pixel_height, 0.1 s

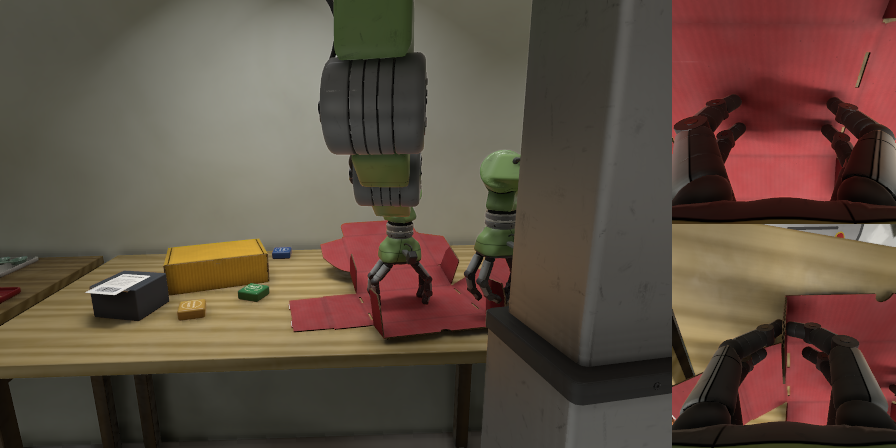R 324 346 795, 0 100 0, -99 1 -17, 0, tips 19 -5 145, 18 8 140, -18 30 147, -18 -30 147. L 137 385 887, 0 100 1, -99 0 -14, 95, tips 18 55 146, 18 -56 147, -18 -55 146, -18 56 147. Base. Camera 402, -1 23 97, 100 3 0

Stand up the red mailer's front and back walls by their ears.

R491286067500500500500t500516491i500483490m500500500r500500500 L398302007499500501485t500500500i500506501m500500500r500494501
